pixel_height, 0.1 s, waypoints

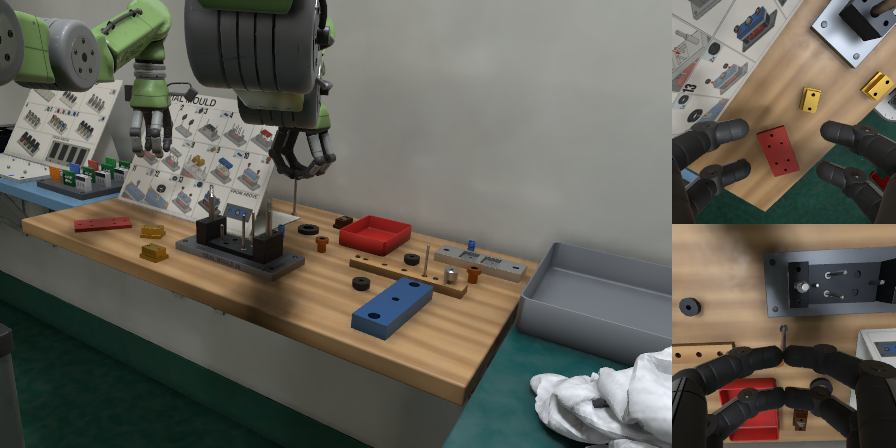R -50 227 933, 0 100 0, -85 1 53, 0, tips 18 -8 131, 18 7 131, -18 6 130, -18 -6 130. L -362 224 1054, 0 100 0, 11 0 -99, 54, tips 18 35 135, 18 -35 135, -18 -35 134, -18 35 135. Base. Camera 388, 2 32 95, 100 -7 0

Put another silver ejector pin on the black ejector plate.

R266166175501523500500t500503497i500493496m500495497r500505497 L153152164500500500501t500500501i500499500m500500500r500501500 B500500500
